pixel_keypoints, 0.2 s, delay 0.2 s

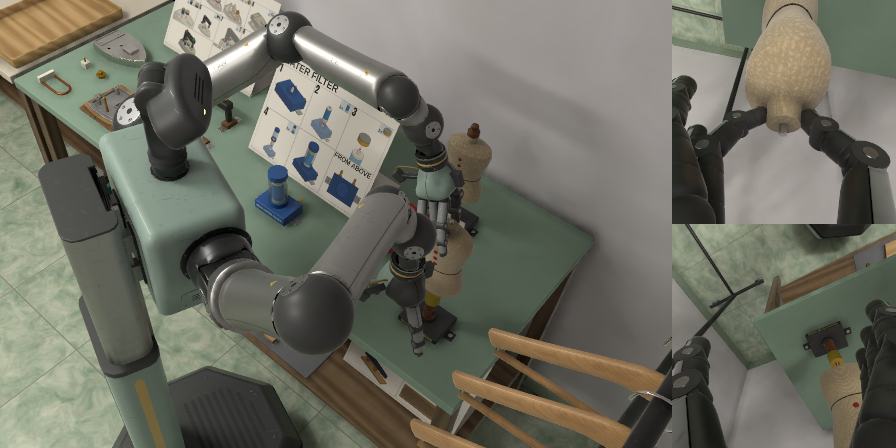R 113 174 1298, -5 66 75, -47 -67 57, 126, tips 0 -75 145, 23 74 147, 0 74 147, -23 74 147. L 230 0 1401, 30 78 54, 54 -61 58, 23, tips 0 21 145, 23 -77 145, 0 -20 146, -23 -78 145. Base. Camera 1381, 4 -67 -74

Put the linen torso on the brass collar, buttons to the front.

R567579500580682500540595500i500500500 L597428502614494499607506505t500479492i500500500m500531485r500500500 B500500500
